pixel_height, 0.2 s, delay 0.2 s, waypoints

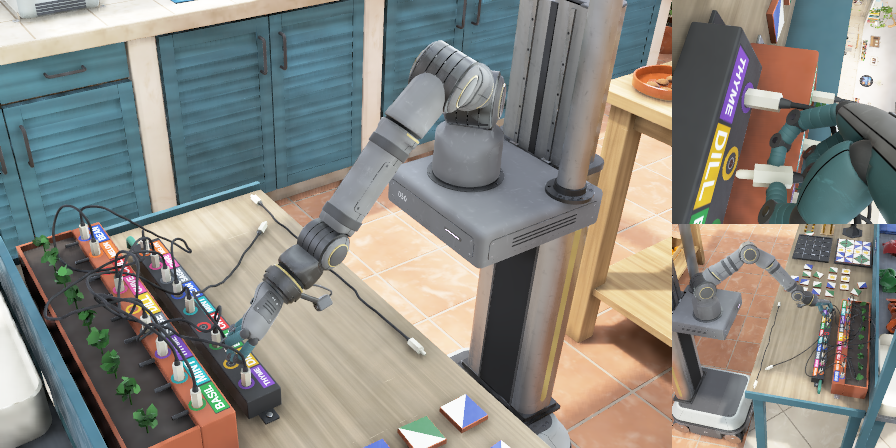R -168 772 852, -75 66 4, -16 -11 -98, 3, tips 12 26 91, 22 44 92, 6 38 52. Base. Camera 841, 0 54 84, 100 0 0

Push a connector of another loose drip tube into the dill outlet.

R222350065483499496497t503509496i495493496m500500500 B500499500
